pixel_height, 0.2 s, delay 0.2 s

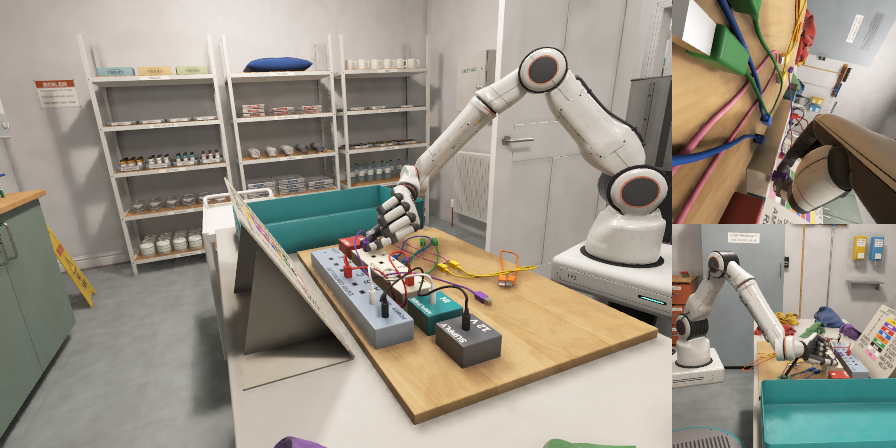R 65 312 858, -83 40 -38, 38 -9 -92, 0, tips 18 54 175, 22 82 178, 9 64 89, -14 61 80, -31 60 73. Base. Camera 388, -2 29 96, 100 6 0

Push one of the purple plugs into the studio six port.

R369242078501500499500t508534485i507465484m500500500r500499500l500500501 B500500500
